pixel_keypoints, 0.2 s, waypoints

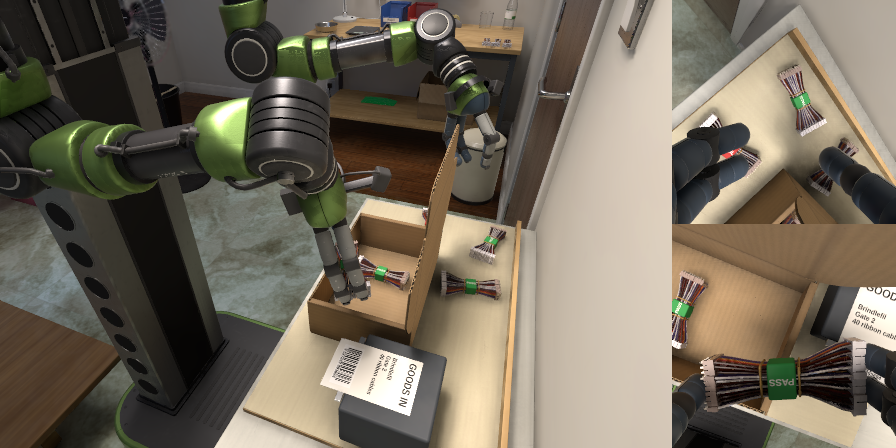R 15 53 555, 29 78 55, 9 55 -83, 95, tips 0 -57 146, 12 56 146, -12 55 146. L 261 -125 781, 23 90 38, 38 27 -88, 45, tips 0 32 145, 12 -31 147, -12 -30 147. Base. Camera 1333, -2 -80 -60

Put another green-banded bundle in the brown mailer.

R505448598514515580532580622t500525500i500479500m500480500 L646355502666451508635441507t500500500i500500500m500500500 B500500500
